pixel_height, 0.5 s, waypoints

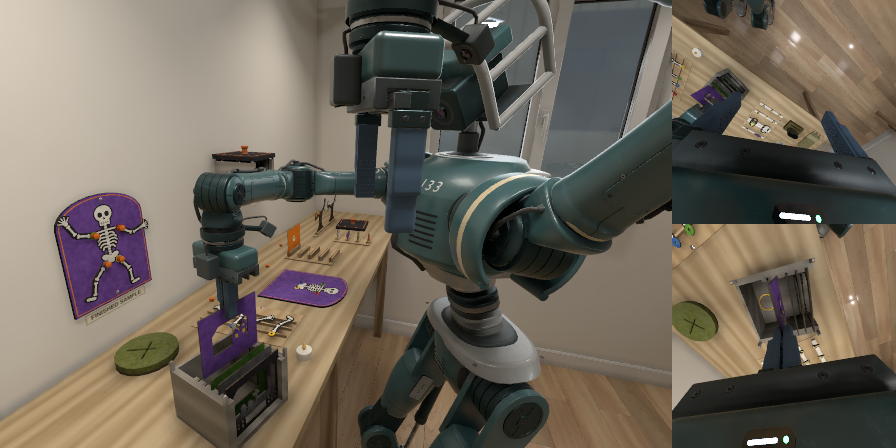R -180 317 514, 0 100 0, 84 0 -54, 1. L 40 63 292, 0 100 0, 13 0 -99, 110. Base. Camera 537, 1 29 96, 100 -3 0

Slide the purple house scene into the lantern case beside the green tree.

R228315208500500500499 L378197475 B500500500
